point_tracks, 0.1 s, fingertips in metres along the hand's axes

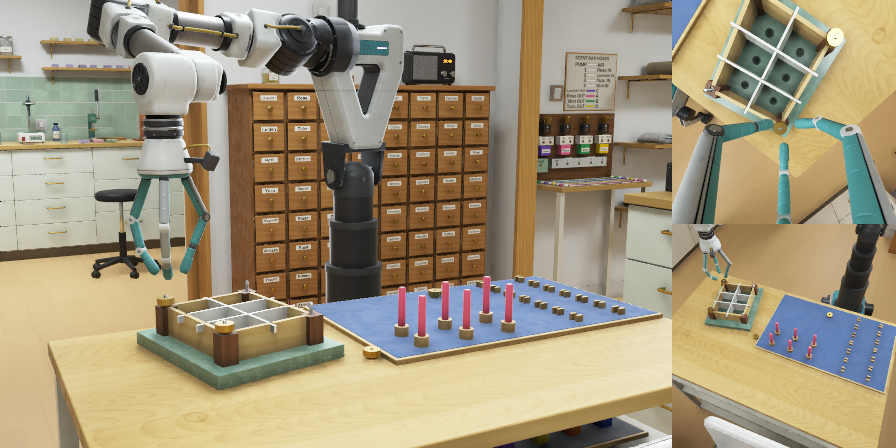R -261 69 1183, 0 99 15, -78 10 -61, 37, tips 0 -25 200, 22 12 199, -22 13 200. Base. Camera 1145, 0 -99 -16
0: (165.0, 191.0, 1.165)
1: (184.6, 265.1, 1.201)
2: (150.8, 270.0, 1.165)
3 thumb: (0.000, -0.025, 0.200)
4 index: (0.022, 0.012, 0.199)
5 middle: (-0.022, 0.013, 0.200)
base: (0.000, 0.000, 0.000)

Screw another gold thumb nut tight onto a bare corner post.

0: (161.0, 201.8, 1.178)
1: (180.6, 274.6, 1.215)
2: (147.3, 279.9, 1.179)
3 thumb: (0.000, -0.025, 0.199)
5 middle: (-0.021, 0.013, 0.199)
